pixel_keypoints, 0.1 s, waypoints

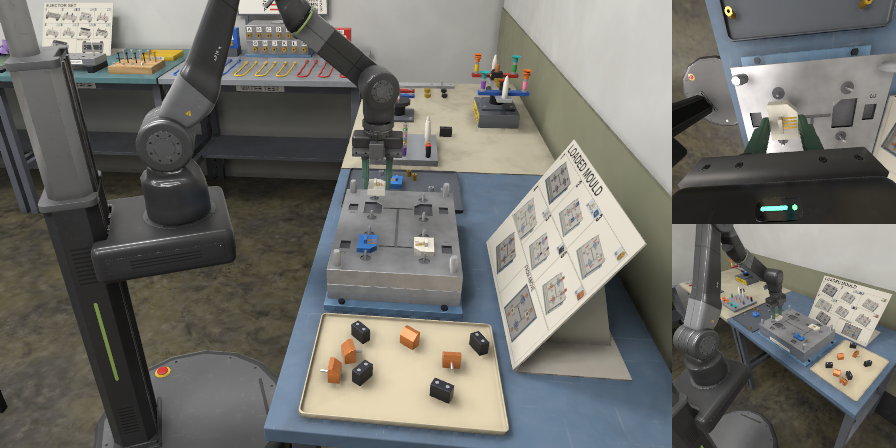R 95 -95 1281, 2 87 50, 99 4 -11, 39. Base. Camera 687, -2 -87 -49

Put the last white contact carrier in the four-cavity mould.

R538387500526460499546460500 B500500500
